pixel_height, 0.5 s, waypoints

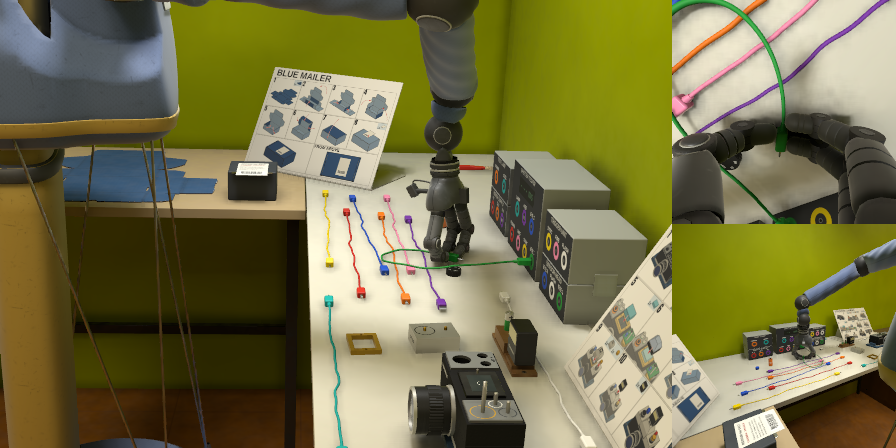R 251 637 1751, 9 99 -6, 56 0 83, 9, tips 0 -19 158, 15 10 159, -15 14 160. Base. Camera 640, 1 31 95, 100 -3 0

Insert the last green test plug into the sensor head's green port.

R447258001500500500491t500515493i500490496m500488494 B500500500
